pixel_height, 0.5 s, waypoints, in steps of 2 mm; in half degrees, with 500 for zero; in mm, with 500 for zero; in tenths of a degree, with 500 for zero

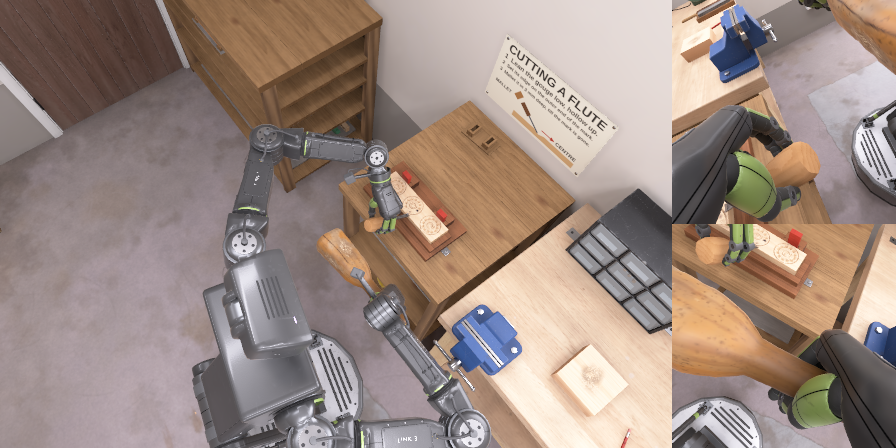R 71 1258 346, -38 92 1, 74 30 60, 0, tips 13 49 119, 21 43 123, 6 35 117, -11 44 118, -27 46 108. L 89 1306 600, -22 96 -15, -59 -1 81, 32, tips 11 -23 124, 25 -69 125, 8 -70 125, -10 -43 56, -22 -41 51. Base. Camera 2278, -2 91 42, 100 2 0

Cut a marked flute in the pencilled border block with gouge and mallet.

R367304516503494504500t510529483i496469477m500500500r500500500l500500500 L376222485500500500485t508453478i496522493m497523489r500500500l501501501 B500500500
